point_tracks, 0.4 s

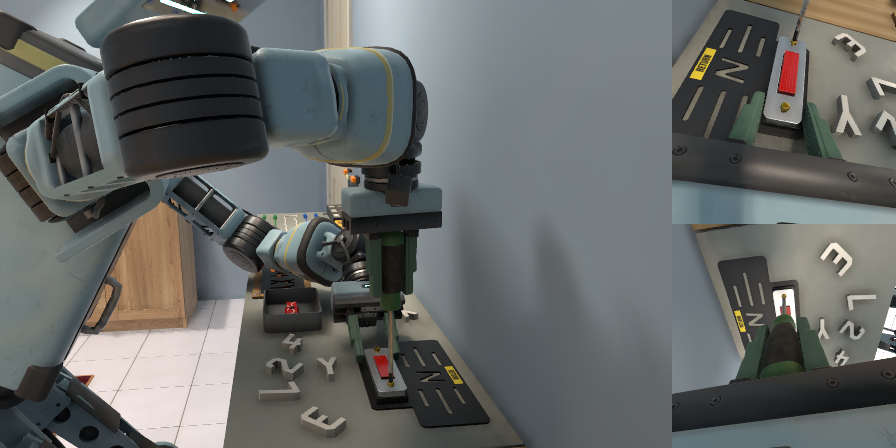R 68 75 673, 2 97 23, -97 7 -21, 29. L 60 188 806, 11 67 -73, -99 4 -11, 42. Base. Camera 381, -1 -98 -22
0: (390.1, 187.3, 0.645)
1: (408.9, 281.8, 0.678)
2: (371.0, 285.7, 0.668)
10: (363.9, 288.5, 0.894)
11: (355.1, 352.0, 0.803)
12: (396.3, 349.1, 0.810)
base: (0.000, 0.000, 0.000)

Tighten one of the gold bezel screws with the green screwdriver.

0: (388.3, 191.4, 0.647)
1: (395.4, 289.0, 0.669)
2: (381.5, 285.9, 0.681)
10: (364.3, 288.4, 0.894)
11: (359.3, 351.7, 0.804)
12: (392.8, 349.5, 0.809)
